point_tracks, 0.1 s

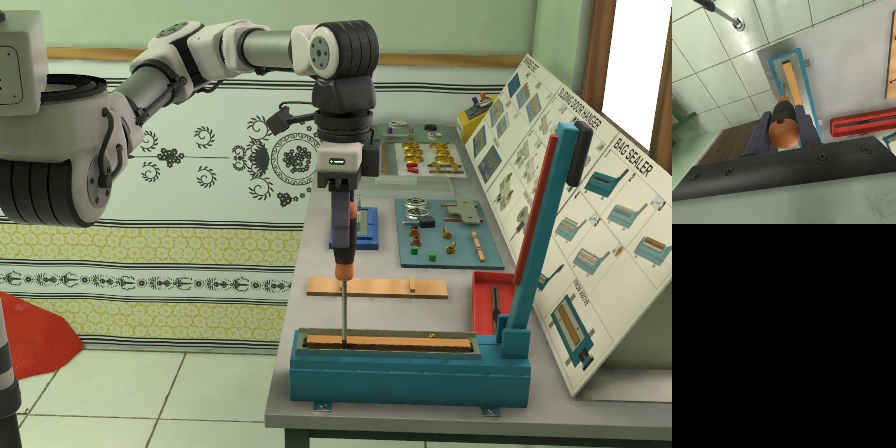R 9 9 1005, 0 94 35, 14 -34 93, 31. Base. Camera 1423, 1 -93 -36
0: (342.5, 136.8, 0.963)
1: (339.1, 238.0, 0.981)
2: (344.4, 223.5, 1.029)
base: (0.000, 0.000, 0.000)

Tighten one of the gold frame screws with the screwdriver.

0: (343.9, 134.1, 0.962)
1: (341.3, 234.0, 0.984)
2: (341.8, 222.0, 1.024)
